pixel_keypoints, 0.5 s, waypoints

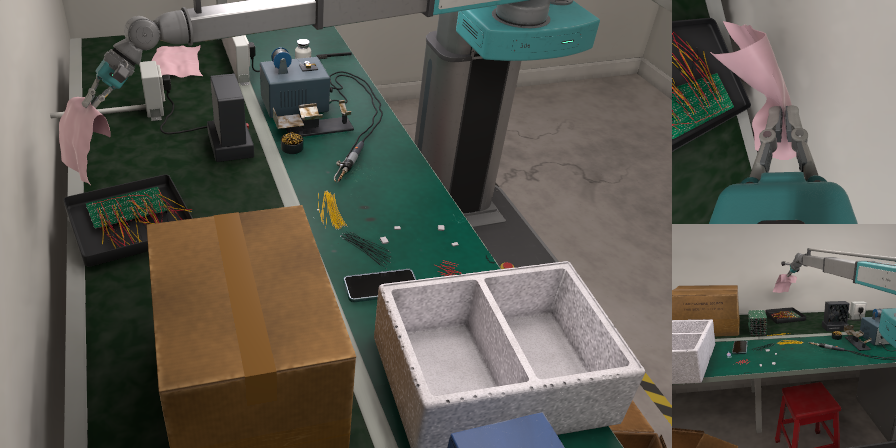R -545 -265 1558, -60 80 4, -68 -48 -56, 3. Camera 1861, 3 -78 -62

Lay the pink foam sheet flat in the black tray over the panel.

R295330550270397550259386548
